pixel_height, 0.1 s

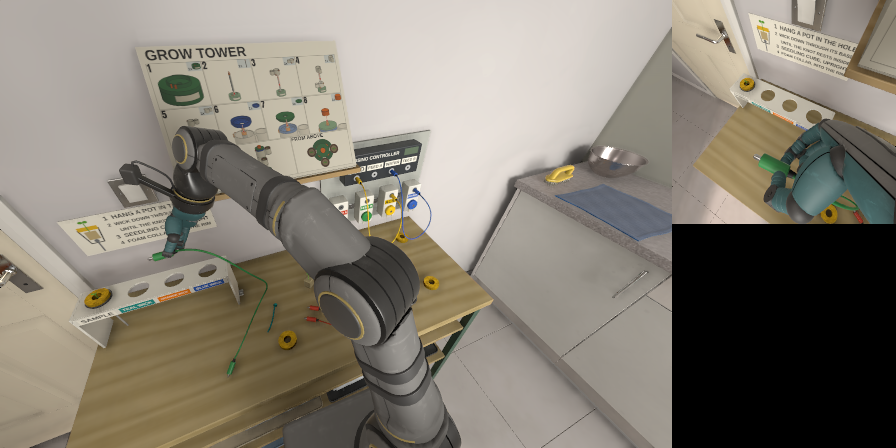R -303 341 310, -26 69 -67, -40 56 73, 2, tips 15 28 90, 15 49 91, 5 37 53. Base. Head -20 40. Camera 744, 0 64 77, 100 0 0

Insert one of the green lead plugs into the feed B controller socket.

R144240462489535510498t501508497i502490495m500501499 B500500500
